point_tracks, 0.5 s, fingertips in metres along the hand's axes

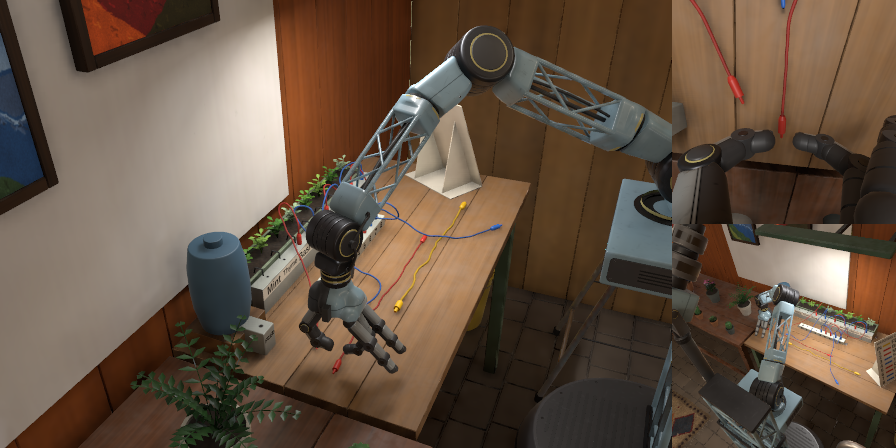R 5 264 1321, 3 87 49, 94 14 -32, 20, tips 0 -23 158, 30 125 157, 0 21 160, -30 124 157. Base. Camera 1750, -3 -86 -51
0: (335.8, 302.2, 1.263)
1: (328.5, 346.6, 1.328)
2: (346.6, 350.6, 1.315)
3 thumb: (0.000, -0.023, 0.158)
4 index: (0.030, 0.125, 0.157)
5 middle: (0.000, 0.021, 0.160)
6 ring: (-0.030, 0.124, 0.157)
base: (0.000, 0.000, 0.000)

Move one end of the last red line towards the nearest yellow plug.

0: (336.7, 314.2, 1.281)
1: (329.1, 357.8, 1.345)
2: (346.9, 361.8, 1.332)
